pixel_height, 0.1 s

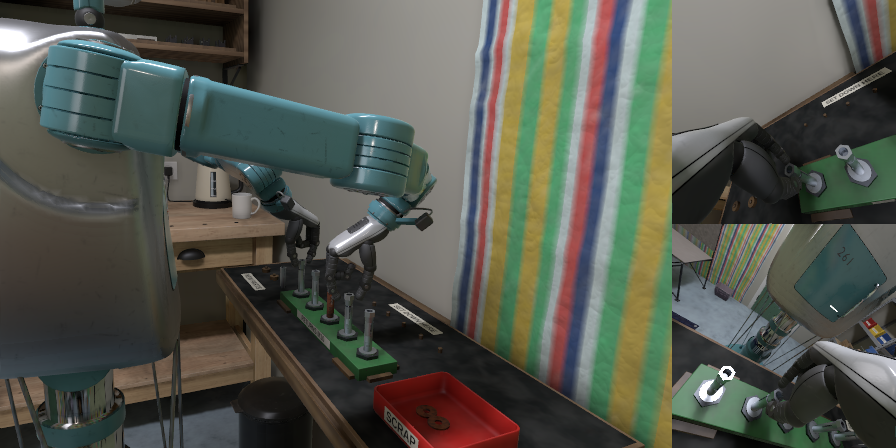R 34 305 846, 0 100 0, -99 0 -14, 13, tips 15 27 125, 15 67 125, 6 43 74. L -61 306 1052, 0 100 0, -68 0 -73, 12, tips 15 -28 124, 15 -67 126, 6 -43 74. Base. Camera 422, 1 21 98, 100 -4 0

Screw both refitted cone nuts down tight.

R347292117500500499499t500501500i500500500m500500500 L301258115500500500499t500500500i500502499m500500500 B500500500
